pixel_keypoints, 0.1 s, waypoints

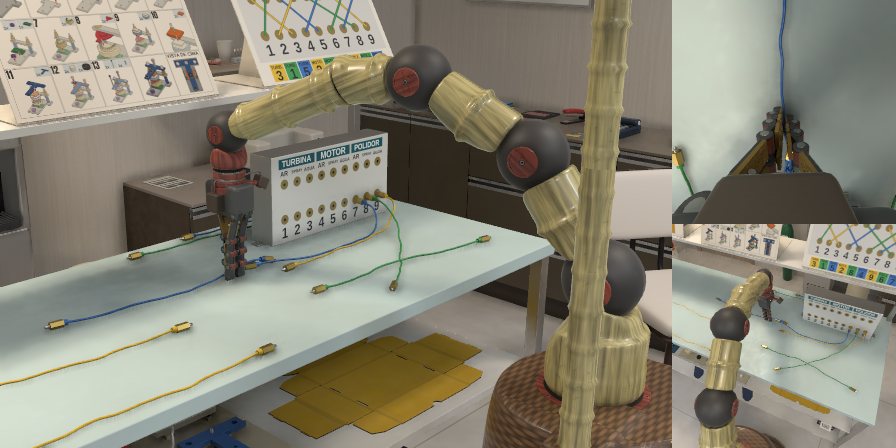R -207 89 1785, 0 95 30, -74 -21 64, 3. Base. Camera 1467, 0 -95 -30

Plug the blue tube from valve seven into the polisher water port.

R394478500399566501393563499 B500499500
